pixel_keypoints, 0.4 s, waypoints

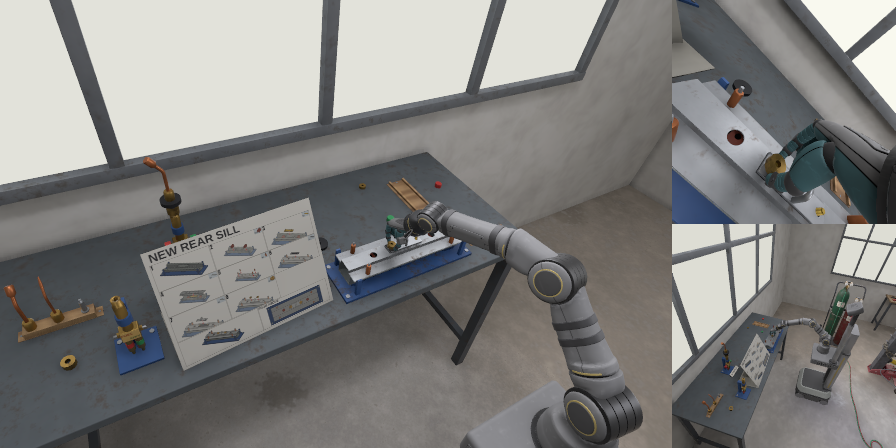R 165 58 1238, -9 74 67, -46 -63 63, 11, tips 11 22 105, 13 55 105, 5 38 57. Base. Camera 960, 7 -74 -67

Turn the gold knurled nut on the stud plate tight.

R563482500559535497551522502t493499500i507503500m500500500 B500500500
